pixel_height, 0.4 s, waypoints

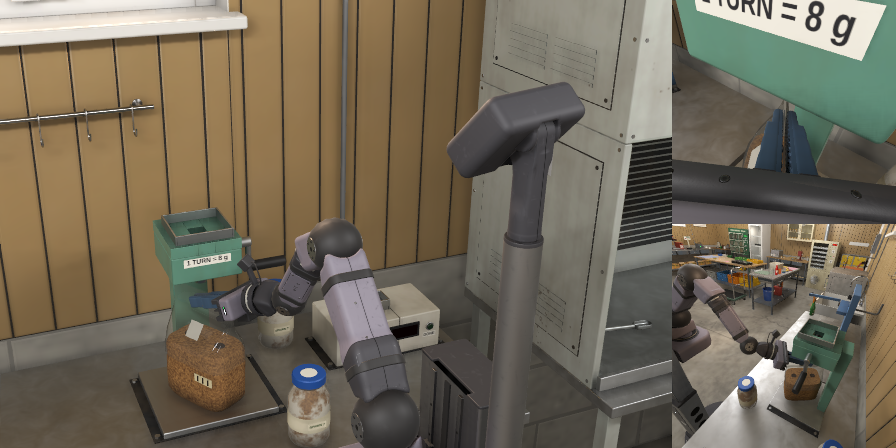R -291 932 1734, -76 33 56, 60 1 80, 5. Camera 1185, 0 40 92, 100 -1 0

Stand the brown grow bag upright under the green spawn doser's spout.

R198299255500498501540
